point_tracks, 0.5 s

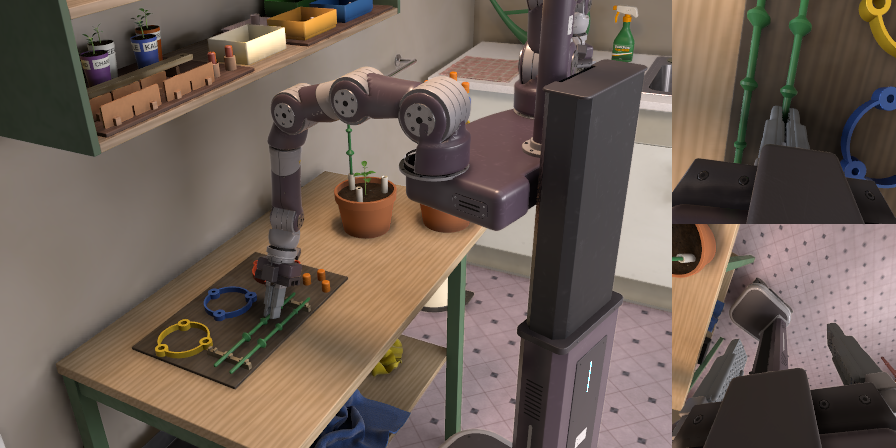R 562 -314 1743, 6 88 47, 99 -12 11, 94. L -147 204 1646, -16 98 12, -86 -20 47, 6. Base. Camera 977, -6 -88 -47
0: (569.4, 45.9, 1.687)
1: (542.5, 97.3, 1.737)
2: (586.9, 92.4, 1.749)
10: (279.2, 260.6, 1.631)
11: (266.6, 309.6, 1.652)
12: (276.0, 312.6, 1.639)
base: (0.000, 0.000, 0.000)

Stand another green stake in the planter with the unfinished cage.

0: (569.4, 45.9, 1.687)
1: (542.6, 97.2, 1.737)
2: (586.9, 92.4, 1.749)
10: (286.8, 224.1, 1.613)
11: (276.8, 273.1, 1.645)
12: (284.3, 275.3, 1.637)
